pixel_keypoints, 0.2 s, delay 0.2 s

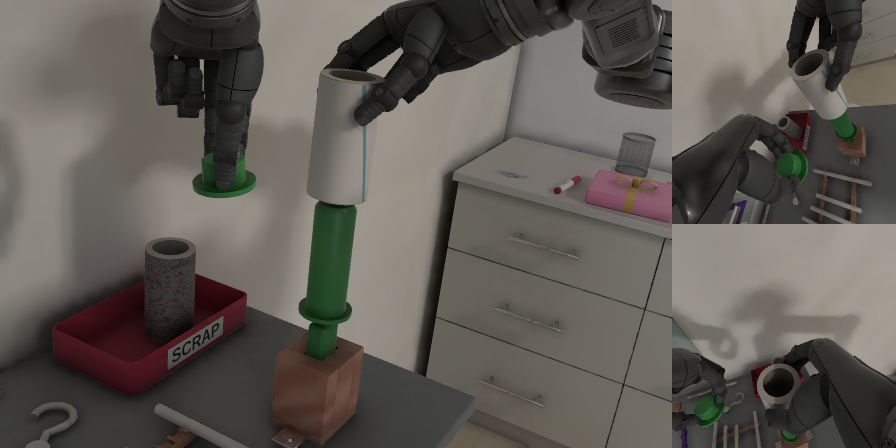R 13 -106 667, -68 73 0, -41 -39 83, 48, tips 15 13 124, 24 77 125, 6 77 126, -10 42 56, -22 42 51. L -84 -49 594, -10 92 38, 14 39 -91, 27, tips 15 -25 125, 24 -67 125, 6 -68 125, -10 -43 56, -22 -42 50. Base. Camera 1188, 10 -92 -38

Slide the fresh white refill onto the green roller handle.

R600235525521401536496373516t500512498i499495500m500494499r500500500l500500500 L396160500389412512389392489t501490498i499506498m500505498r500500500l501501501 B500500500
